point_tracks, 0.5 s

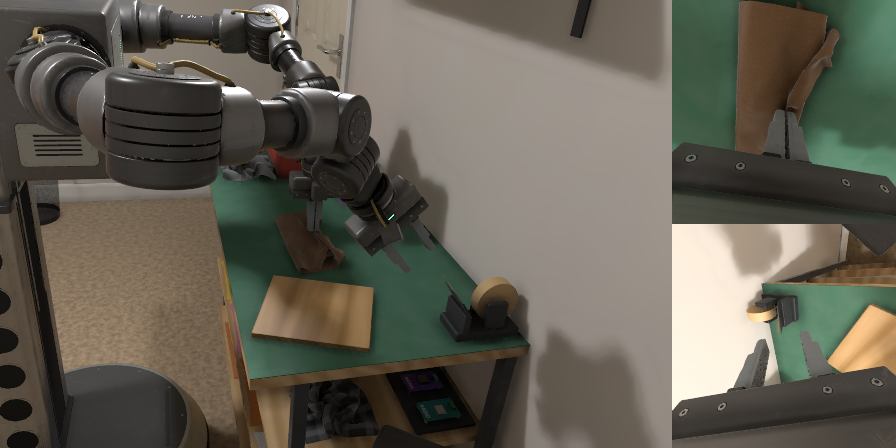R 122 46 881, 52 61 60, -75 66 -2, 40. L -51 1 1272, -8 90 44, 97 -3 25, 2. Base. Camera 608, 8 -89 -44
0: (376.6, 203.6, 0.810)
1: (428.3, 239.7, 0.882)
2: (399.4, 265.4, 0.881)
10: (316.0, 173.2, 1.220)
11: (317.0, 223.4, 1.275)
12: (307.5, 223.7, 1.270)
base: (0.000, 0.000, 0.000)

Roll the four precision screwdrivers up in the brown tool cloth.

0: (376.6, 203.8, 0.810)
1: (428.3, 239.8, 0.882)
2: (399.3, 265.5, 0.881)
10: (312.2, 173.5, 1.217)
11: (319.3, 223.4, 1.276)
12: (298.5, 224.3, 1.264)
